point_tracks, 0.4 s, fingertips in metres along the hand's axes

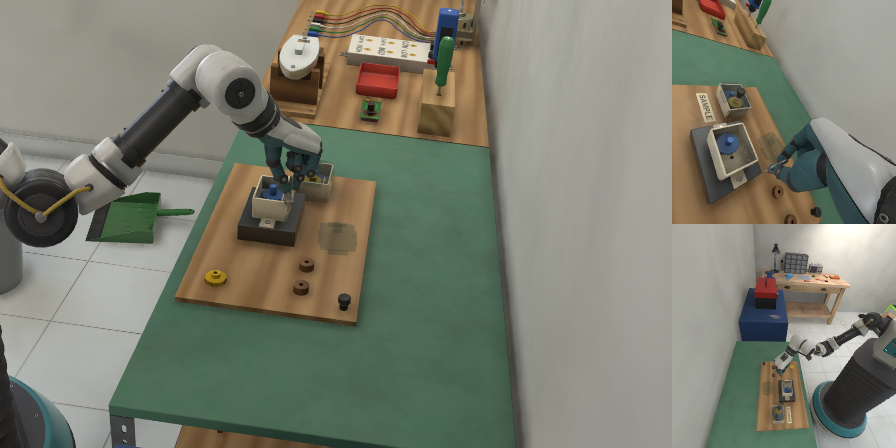R -71 -63 1316, -5 83 56, 86 -25 44, 0, tips 15 40 124, 16 56 126, 7 45 63, -10 42 56, -22 41 51. Base. Camera 791, 9 -84 -54
0: (290.5, 113.4, 1.249)
1: (283.6, 184.3, 1.311)
2: (295.0, 181.4, 1.320)
3 thumb: (0.015, 0.040, 0.124)
4 index: (0.016, 0.056, 0.126)
5 middle: (0.007, 0.045, 0.063)
6 ring: (-0.010, 0.042, 0.056)
7 little: (-0.022, 0.041, 0.051)
base: (0.000, 0.000, 0.000)

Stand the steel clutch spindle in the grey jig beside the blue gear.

0: (271.4, 96.2, 1.290)
1: (265.5, 165.8, 1.352)
2: (276.5, 163.0, 1.361)
3 thumb: (0.016, 0.049, 0.121)
4 index: (0.018, 0.047, 0.122)
6 ring: (-0.011, 0.042, 0.056)
7 little: (-0.021, 0.041, 0.052)
